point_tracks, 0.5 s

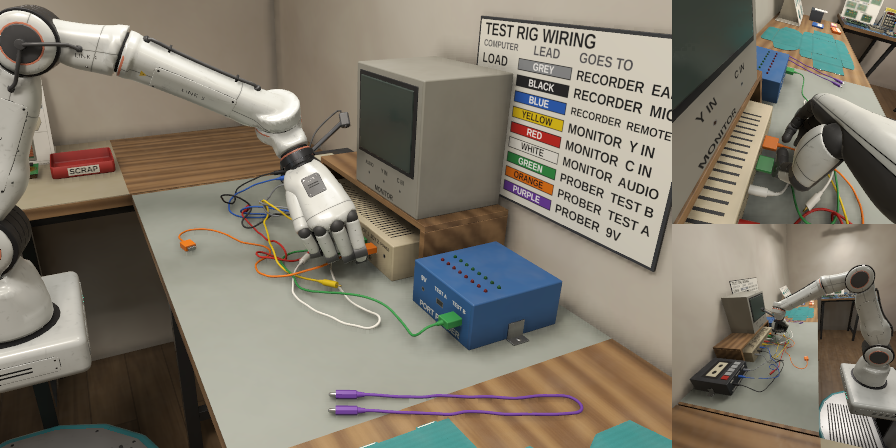R 36 57 1078, 33 77 55, 29 47 -83, 2, tips 25 49 154, 26 85 157, 9 61 105, -14 57 94, -31 56 83. Base. Camera 519, 0 -92 -40
0: (333.0, 203.3, 1.012)
1: (352.4, 250.6, 1.087)
2: (356.2, 256.8, 1.069)
3: (0.025, 0.049, 0.154)
4: (0.026, 0.085, 0.157)
5: (0.009, 0.061, 0.105)
6: (-0.014, 0.057, 0.094)
7: (-0.031, 0.056, 0.083)
base: (0.000, 0.000, 0.000)

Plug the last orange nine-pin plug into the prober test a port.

0: (306.9, 180.5, 1.008)
1: (327.8, 231.2, 1.081)
2: (329.8, 237.5, 1.061)
3: (0.025, 0.048, 0.154)
5: (0.009, 0.062, 0.106)
7: (-0.030, 0.055, 0.084)
